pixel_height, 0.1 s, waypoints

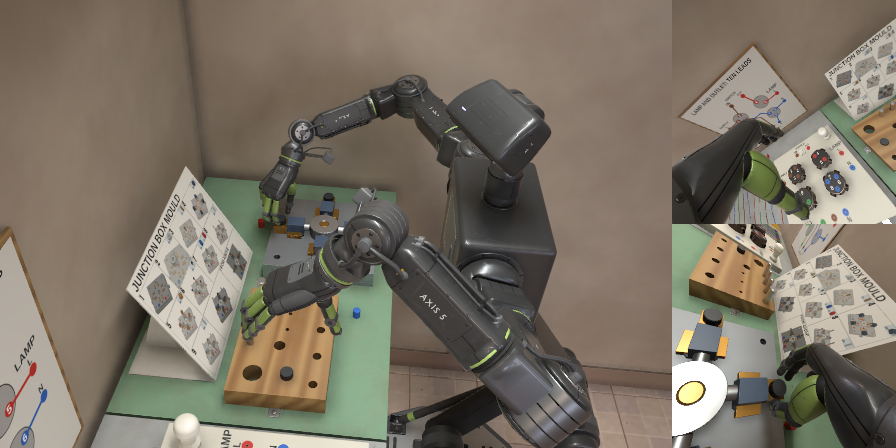R -110 1078 1349, 0 100 0, -58 0 -82, 35, tips 15 22 124, 24 71 125, 6 72 125, -10 41 66, -21 39 59. L -38 702 631, 0 100 0, 100 0 -9, 96, tips 15 12 123, 21 -106 124, 4 -106 125, -13 -107 122, -28 -104 102. Base. Camera 1173, 2 63 77, 100 -3 0

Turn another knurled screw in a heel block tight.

R280214095499490500501t500499500i500500500m500500500r500500500l501500499 L294324471 B499500500
